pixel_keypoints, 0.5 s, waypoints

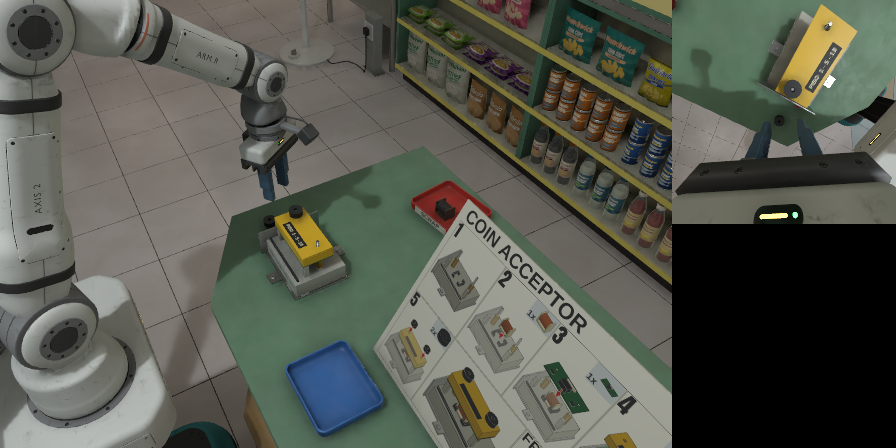R -110 -69 1061, 4 72 69, -47 63 -63, 36. Base. Camera 807, -4 -72 -69

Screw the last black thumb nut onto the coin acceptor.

R422360525434425526428454522 B500500500
